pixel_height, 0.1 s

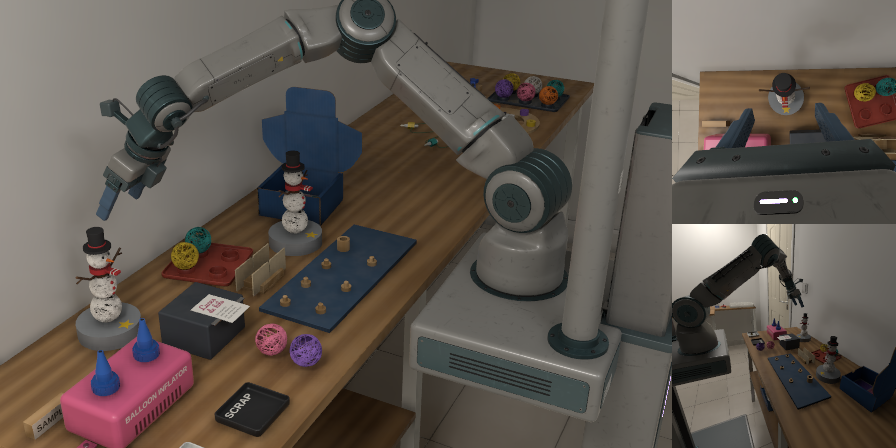R -377 662 1358, -46 86 21, 41 0 91, 79. Base. Camera 952, 0 46 89, 100 1 0

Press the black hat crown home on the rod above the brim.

done
